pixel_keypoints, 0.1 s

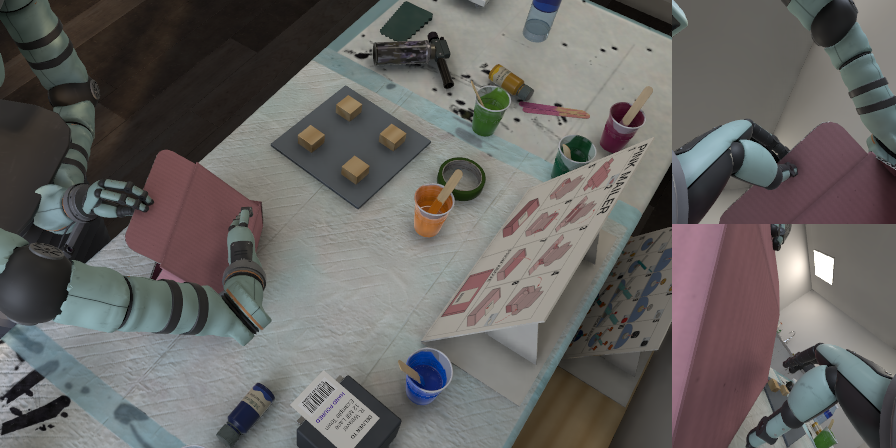R -150 32 1156, 4 0 100, -9 -100 0, 81, tips 13 -9 104, 17 86 105, 3 88 105. L -301 -25 1073, 97 25 -6, -9 56 83, 0, tips 13 -35 103, 17 -45 105, 2 -44 106. Base. Camera 1089, 5 -57 -82

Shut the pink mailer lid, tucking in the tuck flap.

R397531502413571502407483502t500500500i500502499m500500500 L236447500309480500307468500t504471483i499522487m503514492 B500500500
